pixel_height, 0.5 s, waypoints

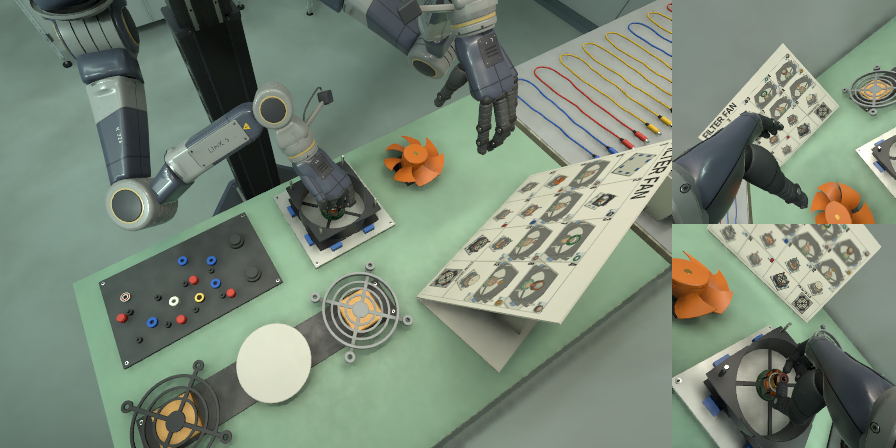R -7 634 393, 0 100 0, 77 0 -64, 6, tips 18 32 107, 18 61 108, 6 44 63, -10 42 56, -22 42 51. L 210 439 425, 0 100 0, -51 0 86, 96, tips 15 12 123, 21 -106 124, 4 -106 125, -13 -107 122, -28 -104 102. Base. Camera 680, 0 88 47, 100 0 0

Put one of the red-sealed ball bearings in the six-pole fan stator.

R332201042500500500494t500508496i502492496m500500500r500500500l500500500 L461122241500500500500 B500500500
